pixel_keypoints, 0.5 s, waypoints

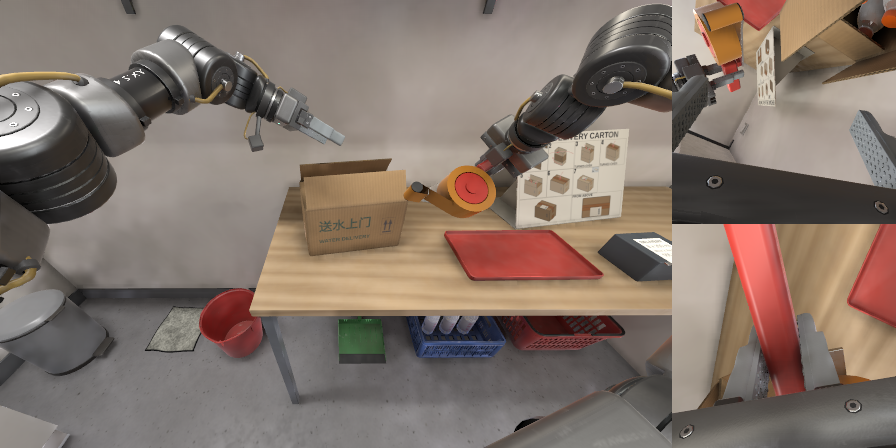R 362 -137 560, 6 20 98, 50 84 -20, 22. L -16 -189 510, 84 34 43, -32 -33 89, 110. Base. Head -17 38. Camera 490, 0 -79 -61

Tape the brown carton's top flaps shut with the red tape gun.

R700383655662381609664391632 L447353611483382600495409653 B500500500
